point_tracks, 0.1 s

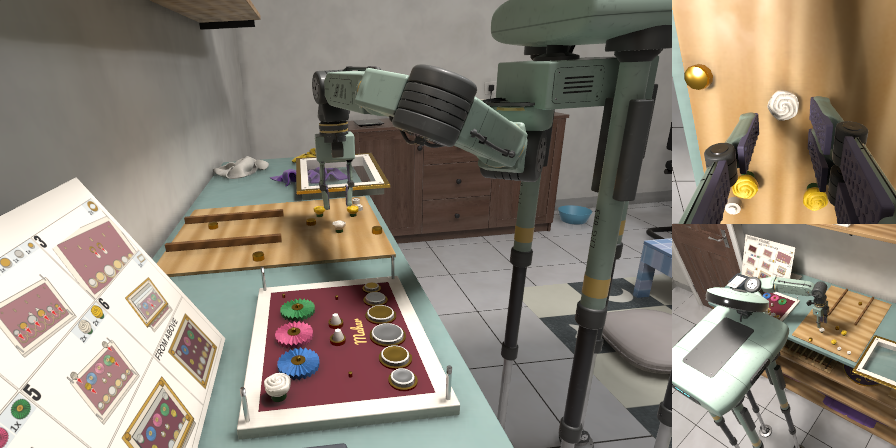R 3 -58 995, 5 94 34, -100 8 -6, 38. Base. Camera 383, -5 -94 -35
0: (333.6, 145.6, 0.954)
1: (349.0, 196.8, 0.997)
2: (323.8, 198.6, 0.994)
base: (0.000, 0.000, 0.000)

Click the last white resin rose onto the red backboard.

0: (334.3, 150.0, 0.958)
1: (349.5, 200.7, 1.002)
2: (324.4, 202.6, 0.998)
